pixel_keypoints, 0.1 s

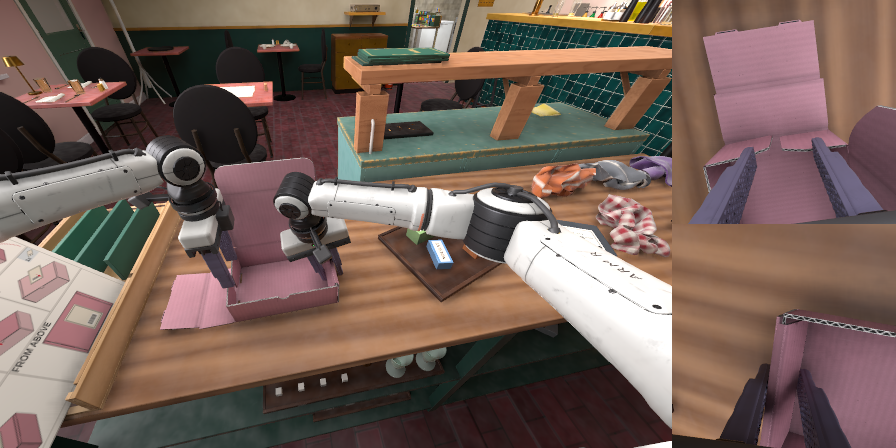R -12 115 607, 21 62 76, -95 31 1, 30. L -232 97 545, 1 73 68, -21 -67 72, 62. Base. Head -12 42. Camera 515, 0 -74 -67

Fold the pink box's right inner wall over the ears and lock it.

R487500444502547455483554448 L376518522395553520392600511 B500500500
